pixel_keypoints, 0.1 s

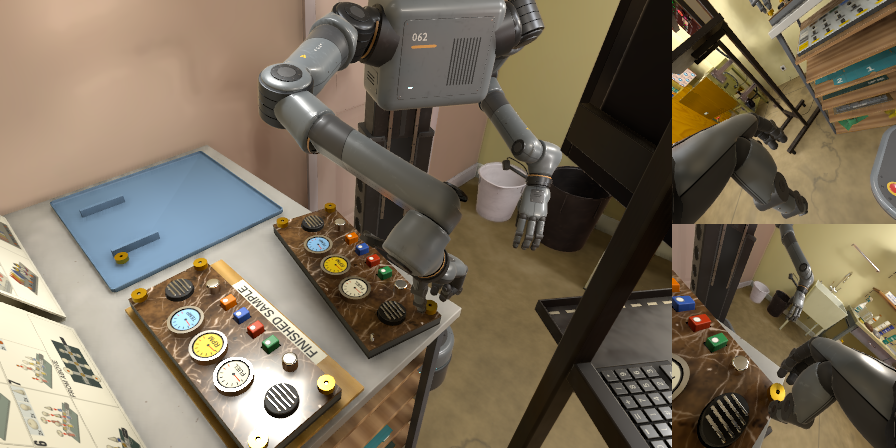R 173 135 804, -1 80 59, 72 -41 56, 34, tips 17 21 123, 26 72 124, 6 72 124, -13 40 65. L 513 26 1230, -2 80 60, 27 -57 77, 80, tips 17 2 123, 28 -94 124, 6 -95 125, -17 -96 121. Base. Camera 1533, 1 -80 -60

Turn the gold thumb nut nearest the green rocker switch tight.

R603533499591626490596592509t500500500i500500500m500500500r500500501 L693459500680496503682530498t500500500m500501500r500500500 B500500500
